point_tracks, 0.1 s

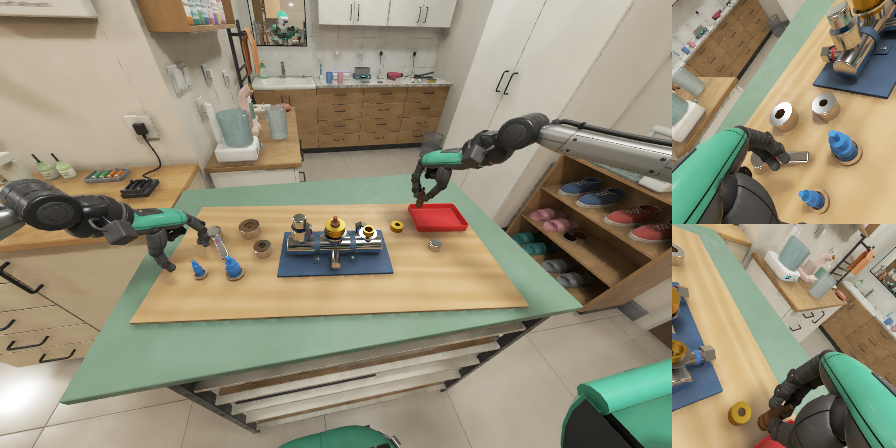R 213 -74 551, -8 69 72, -61 -61 51, 6, tips 15 35 124, 24 56 125, 6 56 125, -10 42 57, -22 41 51. L -321 62 483, -1 75 67, -41 60 -68, 63, tips 15 -7 124, 23 -86 125, 7 -86 125, -10 -40 66, -22 -39 60. Base. Head -11 36. Camera 1332, 2 -74 -67
0: (442.5, 147.4, 0.464)
1: (426.0, 195.7, 0.544)
2: (417.5, 190.0, 0.558)
3: (0.015, 0.035, 0.124)
4: (0.024, 0.056, 0.125)
5: (0.006, 0.056, 0.125)
6: (-0.010, 0.042, 0.057)
7: (-0.022, 0.041, 0.051)
10: (157.7, 207.5, 0.403)
11: (168.3, 265.7, 0.455)
12: (202.0, 239.0, 0.512)
13: (0.015, -0.007, 0.124)
14: (0.023, -0.086, 0.125)
15: (0.007, -0.086, 0.125)
16: (-0.010, -0.040, 0.066)
17: (-0.022, -0.039, 0.060)
base: (0.000, 0.000, 0.000)
head: (-0.197, 0.635)

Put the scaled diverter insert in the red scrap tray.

0: (459.0, 149.0, 0.492)
1: (440.1, 194.1, 0.573)
2: (433.8, 189.9, 0.584)
3: (0.017, 0.045, 0.121)
4: (0.023, 0.051, 0.124)
5: (0.006, 0.051, 0.122)
6: (-0.010, 0.042, 0.056)
7: (-0.021, 0.041, 0.051)
10: (157.7, 207.6, 0.404)
11: (168.3, 265.8, 0.455)
12: (202.0, 239.1, 0.512)
17: (-0.021, -0.039, 0.059)
